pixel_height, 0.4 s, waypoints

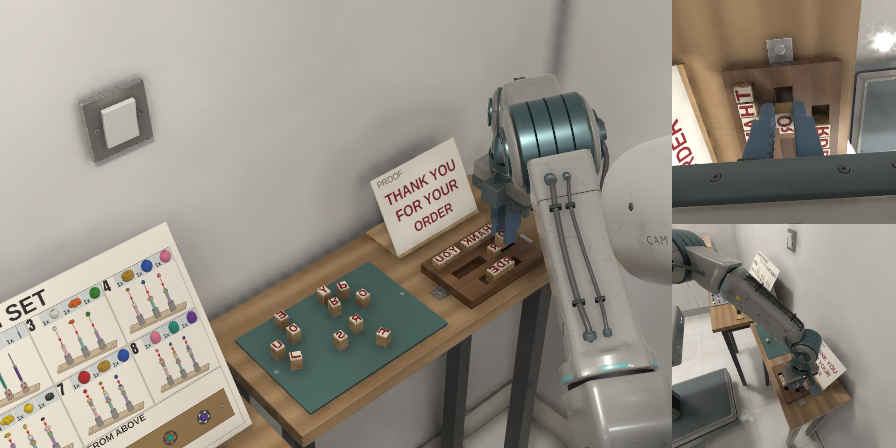R 234 1014 1173, 0 100 0, 63 0 -77, 16. Base. Camera 1056, -2 64 76, 100 3 0

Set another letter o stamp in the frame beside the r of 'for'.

R502236032500500500484 B500500500
